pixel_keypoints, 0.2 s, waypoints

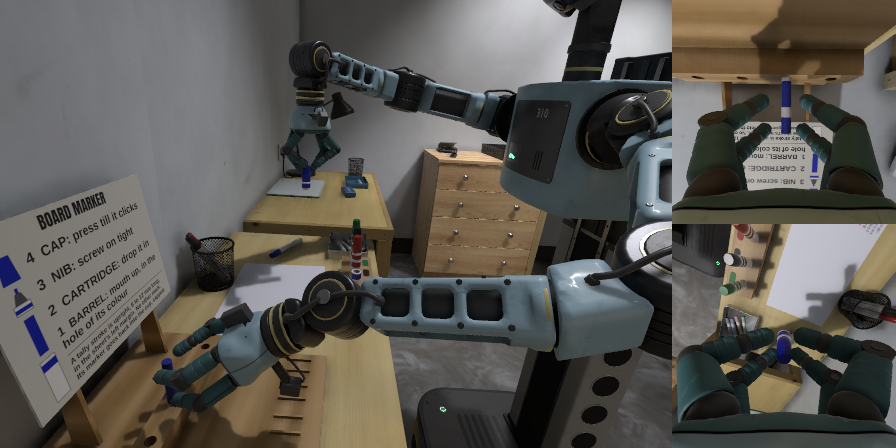R -60 -122 770, -4 94 34, -92 9 -37, 16, tips 19 -16 109, 19 16 109, -19 14 130, -19 -14 129. L -192 186 434, -89 42 19, -4 34 -94, 30, tips 19 23 131, 19 -23 131, -19 -23 131, -19 22 130. Base. Camera 415, 4 -94 -34

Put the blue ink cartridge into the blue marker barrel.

R473332502482416503463417499t500500500i500500500m500485493r500514493 L426669503336740507353700497i500500501m500500500r500500500 B500500500
